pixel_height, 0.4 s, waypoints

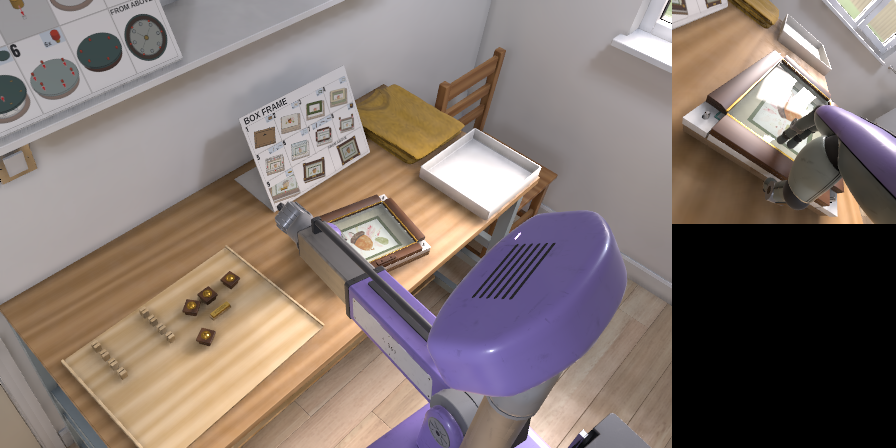R 50 1342 1144, -1 100 2, 87 0 48, 49, tips 15 17 122, 24 79 123, 6 83 123, -9 32 78, -18 32 70. Base. Camera 1390, 5 73 68, 100 -6 0

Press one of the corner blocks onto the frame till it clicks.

R316239094500497500498t500500500i500500500m501496500r500499499l500500501 B500500500
